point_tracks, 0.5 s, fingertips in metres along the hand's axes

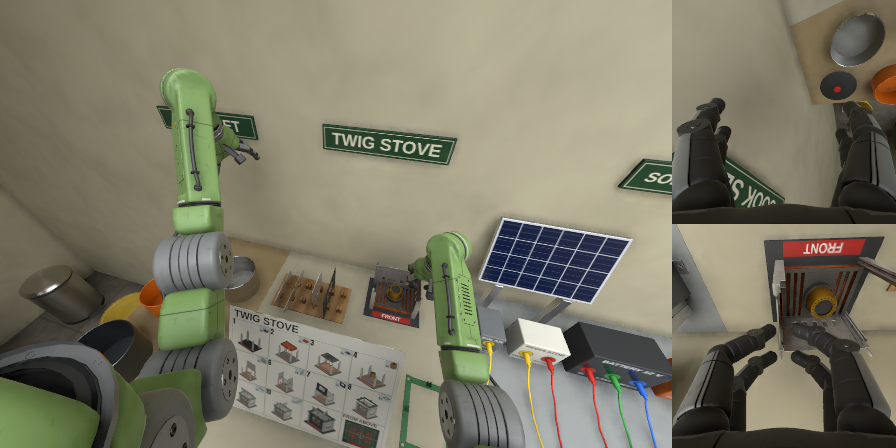R 274 181 780, 6 49 87, -97 -18 17, 16, tips 18 -16 147, 18 16 146, -18 16 147, -18 -17 147. L -290 -153 682, -8 34 94, -62 72 -31, 126, tips 18 74 147, 18 -74 147, -18 -74 147, -18 74 147. Base. Camera 813, 0 -74 -67
0: (431.3, 267.2, 0.675)
1: (426.5, 280.7, 0.777)
2: (415.0, 278.2, 0.783)
3 thumb: (0.018, -0.016, 0.147)
4 index: (0.018, 0.016, 0.146)
5 middle: (-0.018, 0.016, 0.147)
6 ring: (-0.018, -0.017, 0.147)
10: (215.1, 140.4, 0.570)
11: (211.1, 185.9, 0.660)
12: (250.6, 152.0, 0.705)
13 thumb: (0.018, 0.074, 0.147)
14 index: (0.018, -0.074, 0.147)
15 middle: (-0.018, -0.074, 0.147)
16 ring: (-0.018, 0.074, 0.147)
base: (0.000, 0.000, 0.000)

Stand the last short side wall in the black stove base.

0: (405.6, 255.7, 0.629)
1: (400.6, 267.4, 0.738)
2: (388.8, 264.3, 0.742)
5 middle: (-0.018, 0.017, 0.147)
6 ring: (-0.018, -0.017, 0.146)
10: (214.8, 140.4, 0.570)
11: (210.9, 186.0, 0.660)
12: (250.4, 152.0, 0.705)
